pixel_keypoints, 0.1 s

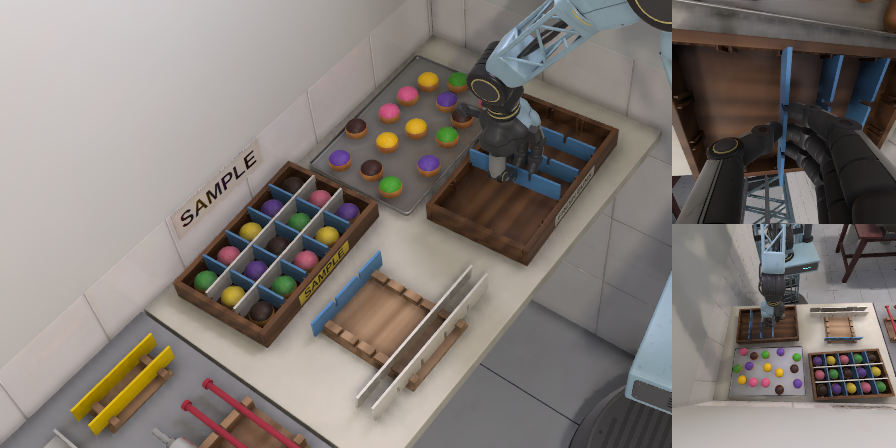R 343 -110 1898, 25 53 81, 56 -76 32, 0, tips 0 -13 176, 30 10 178, 0 10 178, -30 10 178. Base. Camera 1508, -13 -63 -77

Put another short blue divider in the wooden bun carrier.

R671366504673426505678415505t500513494i500493497m500493497r500493497
